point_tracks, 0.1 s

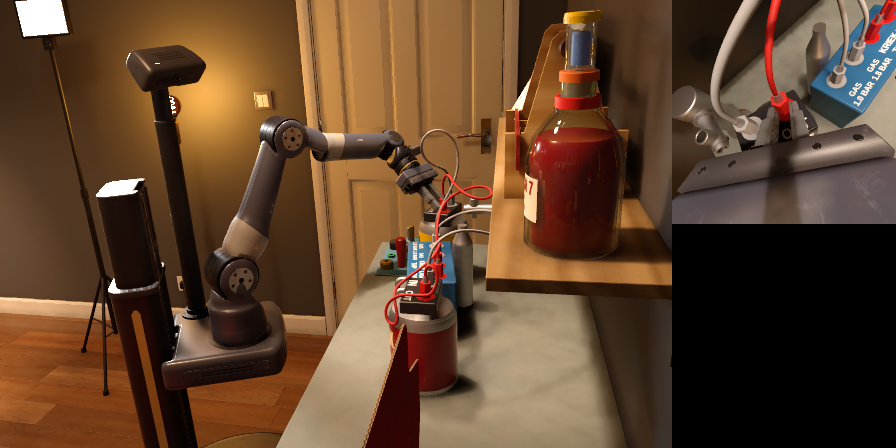R 278 -53 1613, 58 75 -31, -72 29 -63, 18. Base. Camera 733, -8 -94 -34
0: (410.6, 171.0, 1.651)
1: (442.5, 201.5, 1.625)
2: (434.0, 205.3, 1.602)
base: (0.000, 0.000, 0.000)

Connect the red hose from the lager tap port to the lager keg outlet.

0: (410.6, 171.0, 1.651)
1: (440.6, 202.3, 1.619)
2: (436.0, 204.3, 1.607)
